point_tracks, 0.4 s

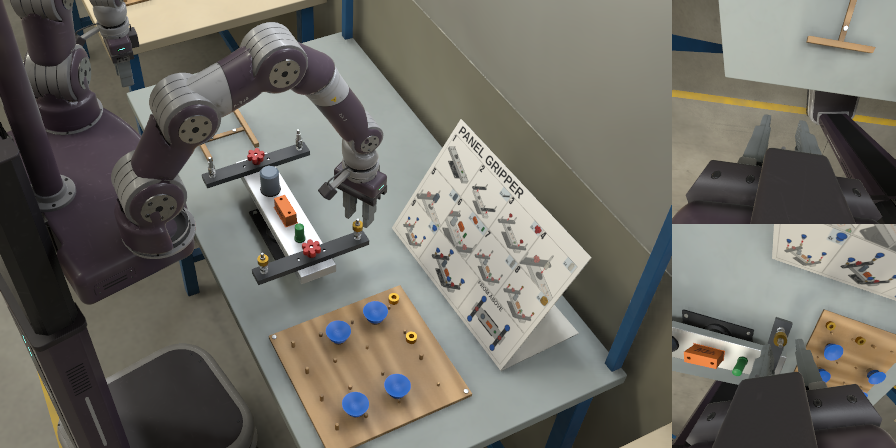R 47 -19 1751, 0 67 75, 81 43 -39, 33. L -494 -348 2030, 0 67 74, 39 69 -61, 37. Base. Camera 1448, 0 -67 -74
0: (359.5, 171.5, 1.662)
1: (347.8, 208.2, 1.762)
2: (369.3, 219.4, 1.741)
10: (114.1, 31.5, 1.941)
11: (126.6, 81.4, 2.013)
12: (120.6, 67.2, 2.048)
base: (0.000, 0.000, 0.000)

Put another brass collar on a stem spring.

0: (370.8, 182.7, 1.632)
1: (355.4, 221.7, 1.728)
2: (382.4, 228.2, 1.716)
10: (114.1, 31.5, 1.941)
11: (126.6, 81.3, 2.013)
12: (120.7, 67.2, 2.048)
